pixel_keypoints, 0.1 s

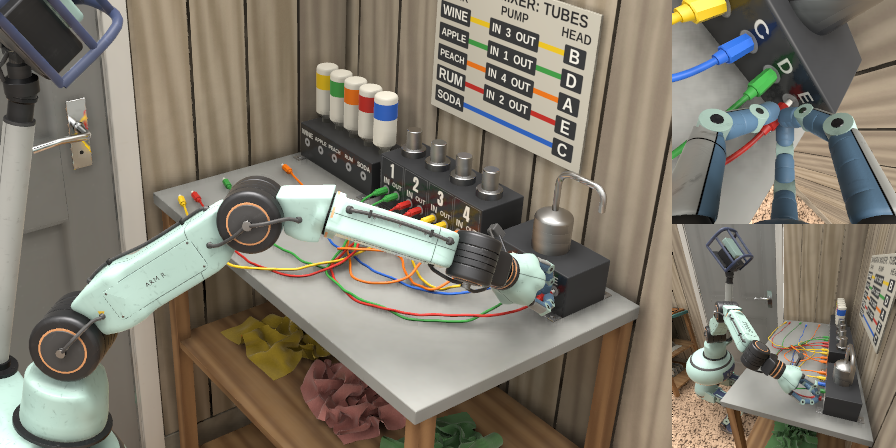R 362 117 1720, 60 25 76, 79 0 -62, 3, tips 0 -13 145, 3 1 142, -10 7 146. Base. Camera 975, 1 -88 -48

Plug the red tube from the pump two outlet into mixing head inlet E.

R674577500701598500711598501t500507497i499500499m509495495 B500500500
